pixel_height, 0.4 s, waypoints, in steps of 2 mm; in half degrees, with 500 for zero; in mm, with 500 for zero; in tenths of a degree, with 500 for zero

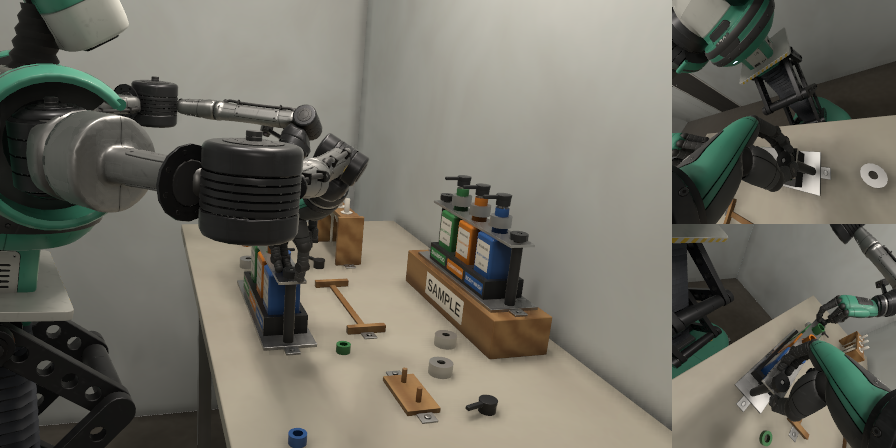R -50 359 1004, 1 100 0, -54 1 84, 38, tips 15 20 124, 24 73 125, 6 73 126, -10 41 62, -21 39 57. L -130 359 1272, -1 100 1, 66 0 75, 16, tips 20 -32 123, 24 -60 125, 7 -65 125, -10 -43 56, -22 -42 51. Base. Camera 1293, 2 27 96, 100 -6 0

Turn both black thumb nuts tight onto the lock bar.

R290268467500397501501t500500500i500500500m500501500r500500503l501500502 L261221467500501499485t488485494i499503499m500509497r500500500l501501500 B500500500
